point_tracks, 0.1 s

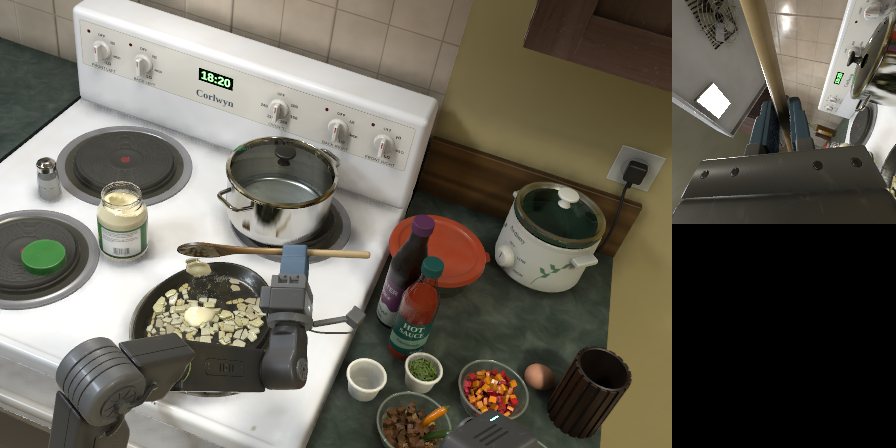R -64 50 1155, 6 -91 40, 9 41 91, 16. Camera 1060, 16 -73 -66
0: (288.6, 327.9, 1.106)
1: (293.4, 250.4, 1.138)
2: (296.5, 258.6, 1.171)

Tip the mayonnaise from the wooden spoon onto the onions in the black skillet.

0: (288.3, 339.8, 1.123)
1: (290.6, 265.3, 1.165)
2: (293.2, 270.1, 1.184)
